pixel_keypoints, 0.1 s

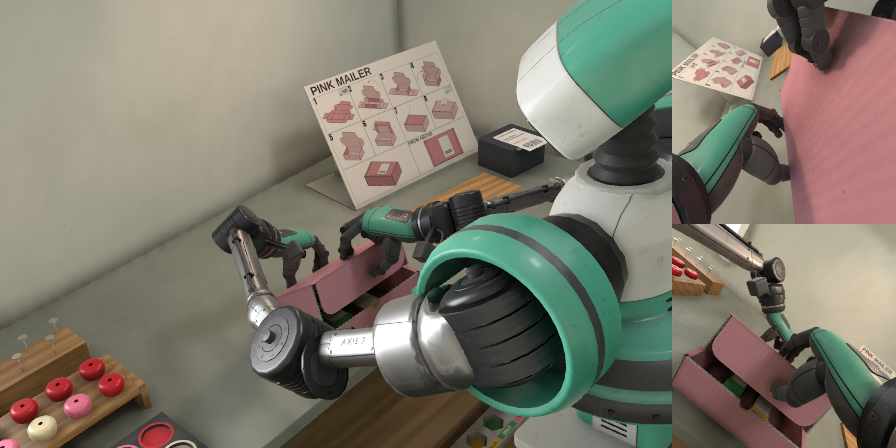R 43 63 1223, -34 67 66, -79 -58 18, 39, tips 14 21 124, 23 76 125, 6 75 124, -10 41 62, -22 39 57. L -50 102 1337, 20 77 60, -58 59 -57, 49, tips 13 -14 125, 24 -78 125, 7 -78 125, -10 -40 66, -22 -39 60. Base. Camera 808, -9 -86 -50

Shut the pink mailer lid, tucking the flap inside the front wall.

R562504504539582507515551502t501504500i500499500m500500500r500500500l500500500 L457506500462598501483566499t505499501i500500500m500500500r500500500l500500500 B500500500
